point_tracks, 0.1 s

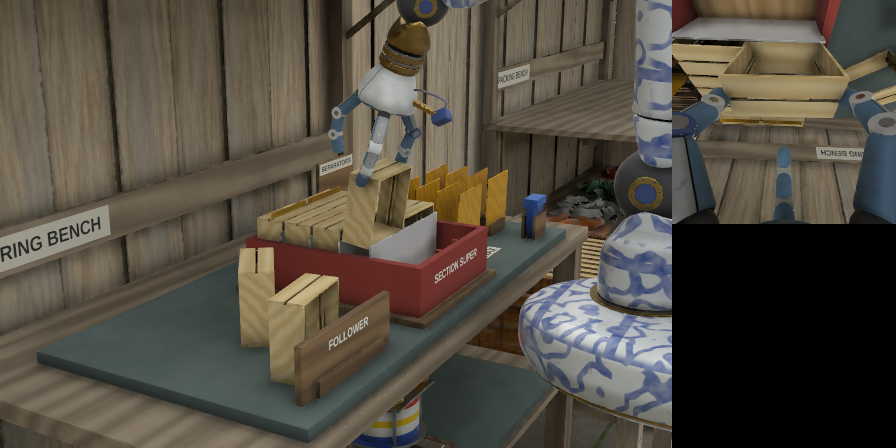R 41 -99 1363, -31 83 47, -84 -1 -54, 104, tips 0 -69 146, 58 34 146, -38 22 147. Base. Camera 1373, -1 -96 -27
0: (389.9, 84.8, 1.307)
1: (396.1, 158.9, 1.397)
2: (327.7, 154.9, 1.330)
3: (0.000, -0.069, 0.146)
4: (0.058, 0.034, 0.146)
5: (-0.038, 0.022, 0.147)
base: (0.000, 0.000, 0.000)

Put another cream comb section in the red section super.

0: (386.5, 86.6, 1.312)
1: (390.9, 160.6, 1.397)
2: (330.6, 158.2, 1.338)
3: (-0.001, -0.057, 0.148)
4: (0.047, 0.018, 0.147)
5: (-0.037, 0.021, 0.146)
